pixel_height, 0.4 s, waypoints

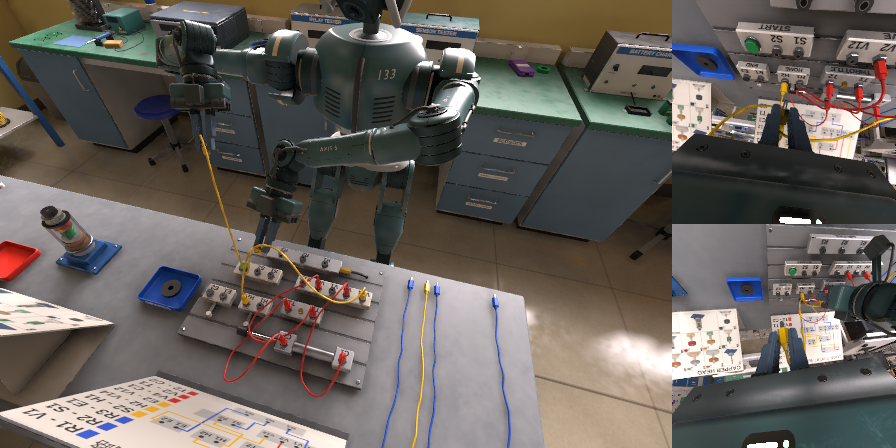R -278 390 579, 2 80 -60, 100 -1 1, 13. L -159 557 436, -31 74 -60, 89 0 -46, 12. Base. Camera 710, 1 74 67, 100 -1 0

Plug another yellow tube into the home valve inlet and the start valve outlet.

R201117378494492501487 L254230141500531500489 B500500500
